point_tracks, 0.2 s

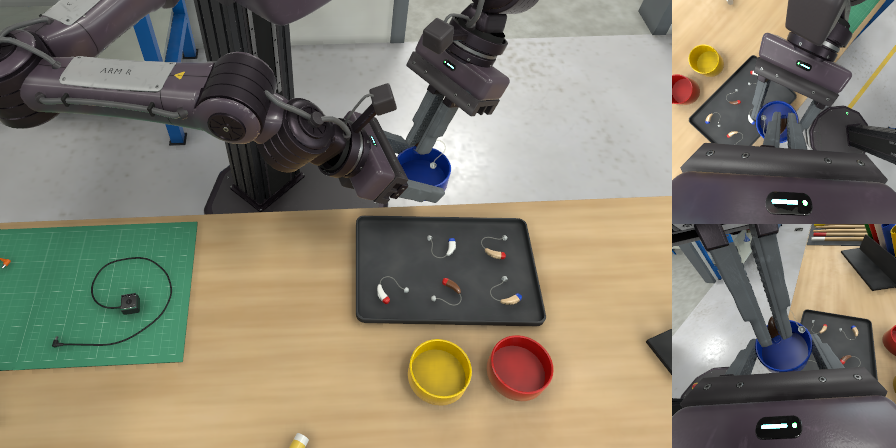R 114 -71 779, 78 13 62, 31 77 -55, 73. L 108 -107 739, -36 74 57, -61 -65 46, 9. Camera 702, 0 -58 -81
0: (352.2, 151.4, 0.705)
1: (406.8, 145.8, 0.805)
2: (433.9, 196.0, 0.753)
10: (466.1, 53.7, 0.671)
11: (412.3, 132.4, 0.746)
12: (427.7, 145.7, 0.733)

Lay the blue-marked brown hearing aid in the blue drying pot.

0: (352.2, 151.5, 0.705)
1: (407.6, 147.4, 0.803)
2: (433.0, 194.5, 0.755)
10: (466.2, 53.8, 0.671)
11: (413.0, 133.1, 0.745)
12: (427.1, 145.2, 0.733)
